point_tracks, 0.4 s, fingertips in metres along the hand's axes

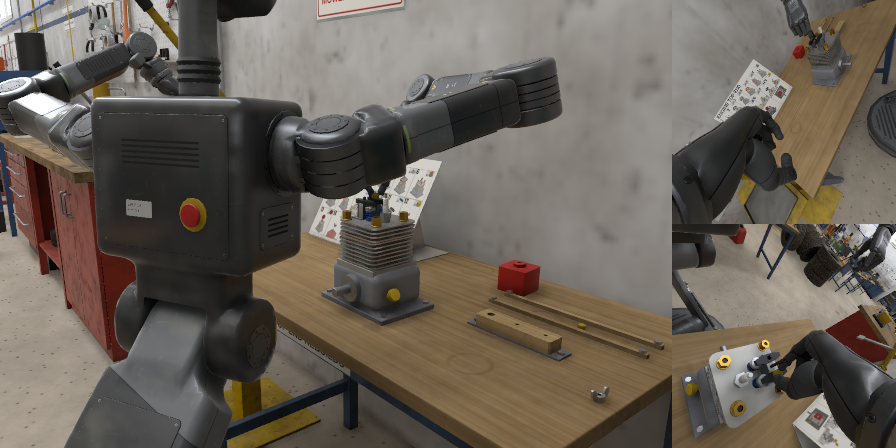R 87 -75 1216, 1 97 24, -97 -5 23, 0, tips 16 37 124, 16 58 125, 7 44 66, -10 42 58, -22 41 53. L -362 -222 1385, 0 97 24, -100 2 -7, 12, tips 17 -28 106, 17 -67 108, 6 -43 74, -10 -40 66, -21 -39 59. Base. Camera 1233, -1 -97 -24
0: (376.0, 132.0, 1.187)
1: (380.0, 188.4, 1.213)
2: (370.8, 188.1, 1.218)
3 thumb: (0.016, 0.037, 0.124)
4 index: (0.016, 0.058, 0.125)
5 middle: (0.007, 0.044, 0.066)
6 ring: (-0.010, 0.042, 0.058)
7 little: (-0.022, 0.041, 0.053)
10: (184.0, 82.1, 1.355)
11: (180.6, 132.6, 1.383)
12: (194.0, 132.5, 1.386)
13 thumb: (0.017, -0.028, 0.106)
14 index: (0.017, -0.067, 0.108)
15 middle: (0.006, -0.043, 0.074)
16 ring: (-0.010, -0.040, 0.066)
17 little: (-0.021, -0.039, 0.059)
base: (0.000, 0.000, 0.000)

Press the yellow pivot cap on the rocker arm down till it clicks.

0: (376.1, 132.5, 1.187)
1: (381.3, 188.9, 1.213)
2: (369.8, 188.5, 1.219)
3 thumb: (0.016, 0.033, 0.124)
4 index: (0.015, 0.063, 0.125)
5 middle: (0.006, 0.044, 0.067)
6 ring: (-0.010, 0.042, 0.059)
7 little: (-0.022, 0.041, 0.054)
10: (184.1, 82.2, 1.356)
11: (180.7, 132.7, 1.384)
12: (194.1, 132.6, 1.386)
14 index: (0.017, -0.066, 0.108)
15 middle: (0.006, -0.043, 0.073)
16 ring: (-0.010, -0.041, 0.065)
17 little: (-0.021, -0.040, 0.059)
base: (0.000, 0.000, 0.001)
